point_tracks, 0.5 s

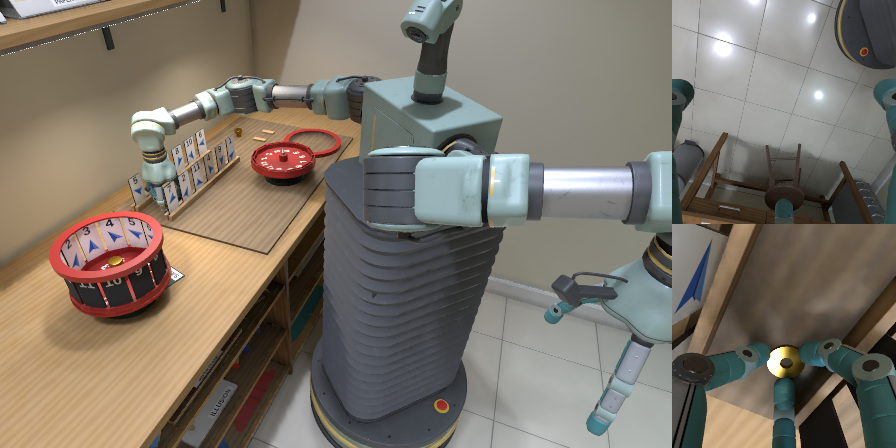R -497 -60 1264, -3 80 61, 94 23 -25, 28, tips 0 -21 147, 19 11 146, -19 11 147. L 316 163 495, -3 79 61, -43 -56 71, 142, tips 0 82 147, 71 -41 147, -71 -41 147. Base. Camera 759, 3 -79 -61
0: (157.0, 167.0, 1.192)
1: (159.2, 200.9, 1.270)
2: (172.8, 204.4, 1.258)
3: (0.000, -0.021, 0.147)
4: (0.019, 0.011, 0.146)
5: (-0.019, 0.011, 0.147)
10: (660.3, 292.4, 0.422)
11: (553.8, 314.7, 0.552)
12: (679.3, 428.2, 0.437)
13: (0.000, 0.082, 0.147)
14: (0.071, -0.041, 0.147)
15: (-0.071, -0.041, 0.147)
base: (0.000, 0.000, 0.000)

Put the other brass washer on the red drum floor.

0: (157.2, 167.6, 1.193)
1: (161.4, 201.9, 1.270)
2: (171.1, 204.4, 1.261)
3: (0.000, -0.014, 0.145)
4: (0.012, 0.007, 0.144)
5: (-0.012, 0.007, 0.144)
10: (660.2, 292.0, 0.422)
11: (553.7, 314.5, 0.552)
12: (679.2, 427.9, 0.437)
